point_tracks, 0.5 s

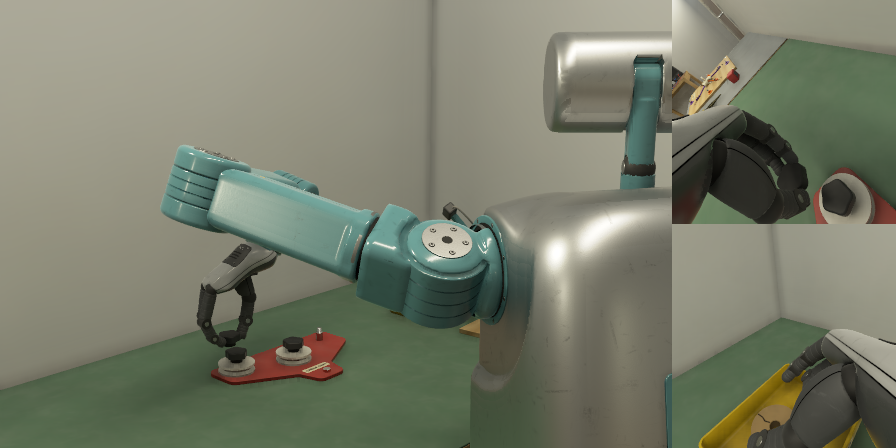R 183 96 1697, -65 61 45, 41 -21 88, 43, tips 16 8 125, 15 86 126, 6 44 65. L -159 163 1377, 1 97 23, 78 -15 60, 25, tips 16 -26 124, 24 -66 125, 6 -66 125. Base. Camera 550, -1 -97 -23
0: (482.6, 235.7, 1.643)
1: (429.8, 280.2, 1.669)
2: (440.7, 271.2, 1.725)
3: (0.016, 0.008, 0.125)
4: (0.015, 0.086, 0.126)
5: (0.006, 0.044, 0.065)
10: (225.2, 254.5, 1.350)
11: (240.8, 329.3, 1.391)
12: (215.0, 335.9, 1.364)
13: (0.016, -0.026, 0.124)
14: (0.024, -0.066, 0.125)
15: (0.006, -0.066, 0.125)
base: (0.000, 0.000, 0.000)

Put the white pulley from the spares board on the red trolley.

0: (532.3, 237.7, 1.568)
1: (476.9, 286.3, 1.593)
2: (489.5, 275.5, 1.655)
3: (0.015, 0.002, 0.124)
4: (0.015, 0.092, 0.125)
5: (0.006, 0.044, 0.073)
10: (225.2, 254.4, 1.350)
11: (236.7, 330.3, 1.387)
12: (219.4, 334.8, 1.368)
13: (0.017, -0.043, 0.119)
14: (0.022, -0.058, 0.123)
15: (0.006, -0.057, 0.121)
